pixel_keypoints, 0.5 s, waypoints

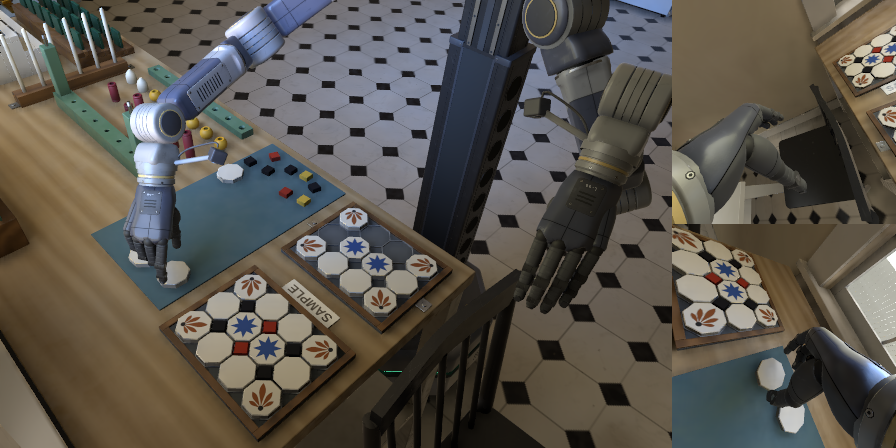R -293 62 919, -4 72 69, -6 69 -72, 45, tips 15 6 124, 15 88 125, 6 43 74, -10 40 66, -21 39 60. L 271 57 692, -4 72 69, 56 -56 61, 96, tips 15 12 123, 21 -106 124, 4 -106 125, -13 -107 122, -28 -104 102. Base. Camera 741, 4 -72 -69

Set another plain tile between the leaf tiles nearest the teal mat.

R323498524341547524331592521t500500500i500500500m500500500r500500500l500500500 L733461500 B500500500
